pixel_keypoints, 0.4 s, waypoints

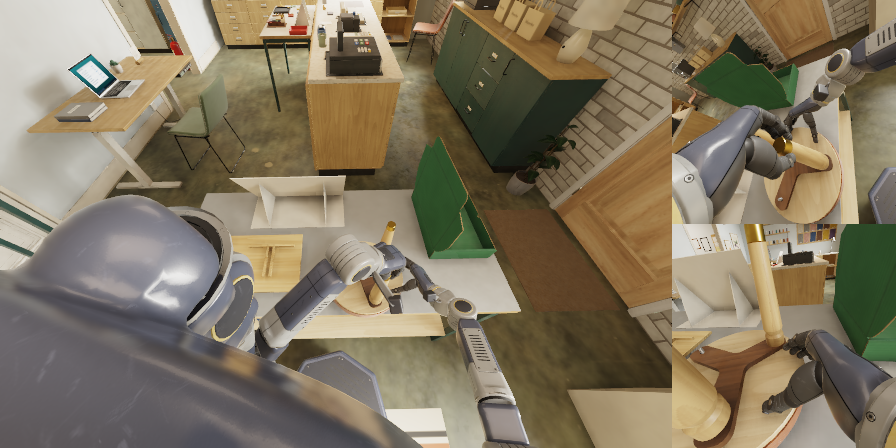R 204 184 784, -67 23 70, 16 -88 44, 88, tips 16 -5 125, 21 98 125, 4 99 125, -12 99 122, -28 99 105. L 130 139 590, 2 58 82, -83 46 -31, 18, tips 15 -30 124, 24 -63 125, 6 -64 125, -10 -43 56, -20 -38 54. Base. Head 32 54. Camera 828, -1 -58 -82

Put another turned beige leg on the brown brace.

R588575505556600508557559502t498507501i500496501m500498500r500499500l500500500 L557546501544581505551573497t503473489i498513495m500515493r500500499l500499500 B500500500 E500500
